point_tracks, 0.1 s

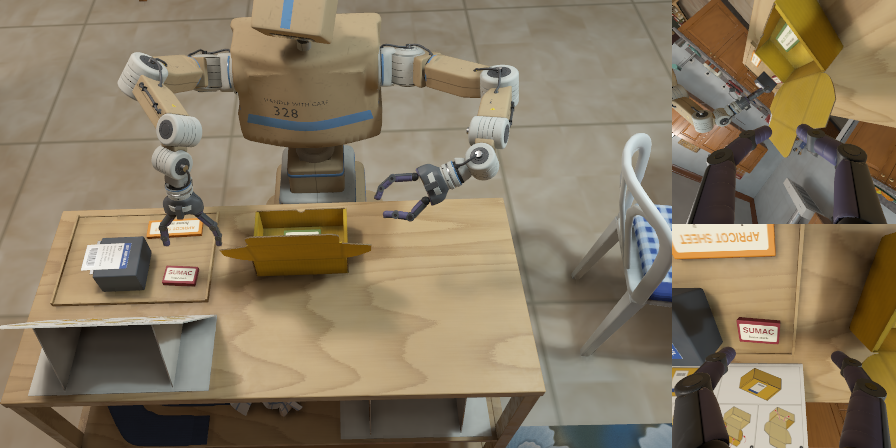R -353 42 1465, 3 76 65, 100 -1 -4, 113, tips 0 -65 146, 0 64 147. L 111 -45 1364, -88 39 26, 43 90 13, 28, tips 0 23 146, 0 -22 147. Base. Camera 2163, -4 -59 -81
0: (181.7, 201.9, 1.388)
1: (164.8, 240.4, 1.468)
2: (218.2, 240.1, 1.463)
3: (0.000, -0.065, 0.146)
4: (0.000, 0.064, 0.147)
10: (432.3, 182.2, 1.332)
11: (388.0, 212.8, 1.367)
12: (379.2, 193.9, 1.361)
13: (0.000, 0.023, 0.146)
14: (0.000, -0.022, 0.147)
base: (0.000, 0.000, 0.000)

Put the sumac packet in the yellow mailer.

0: (166.5, 216.5, 1.395)
1: (150.0, 253.4, 1.476)
2: (202.8, 254.9, 1.468)
4: (0.000, 0.065, 0.147)
10: (432.2, 182.2, 1.332)
11: (387.9, 212.8, 1.367)
12: (379.1, 193.8, 1.360)
